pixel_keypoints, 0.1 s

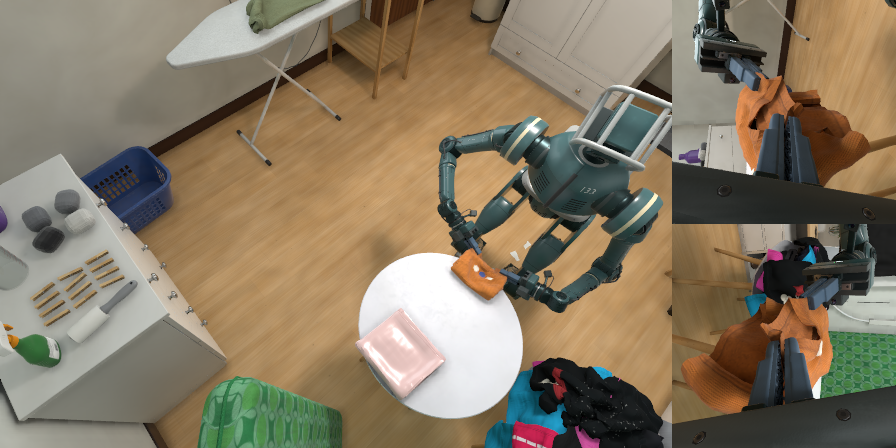R 563 111 1549, 55 83 -5, 35 -29 -89, 4. L 651 192 1511, -72 -43 55, 12 70 71, 3. Base. Camera 2134, 2 -47 -88

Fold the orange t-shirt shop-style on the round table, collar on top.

R623499497638538499643536491 L697595492666572490667570495 B500500500
